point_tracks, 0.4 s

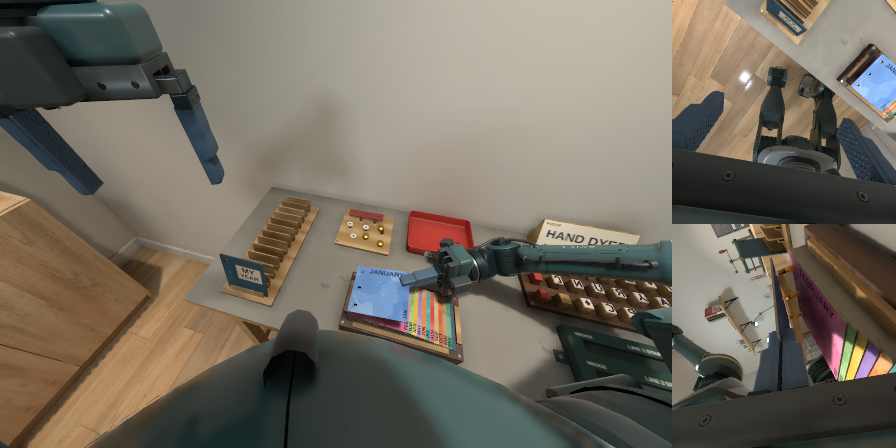R 148 122 472, -97 25 3, 20 71 67, 1. L -184 -49 223, 0 69 73, 99 -10 10, 110. Base. Head -8 47. Camera 527, 0 -69 -73
0: (461.4, 267.0, 0.469)
1: (405.4, 278.2, 0.465)
2: (405.4, 283.5, 0.479)
10: (30.2, 5.2, 0.136)
11: (217.7, 168.2, 0.229)
12: (77.7, 179.0, 0.216)
base: (0.000, 0.000, 0.000)
head: (-0.140, 0.813)

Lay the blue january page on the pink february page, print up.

0: (459.0, 269.6, 0.477)
1: (404.0, 281.2, 0.475)
2: (404.1, 286.2, 0.488)
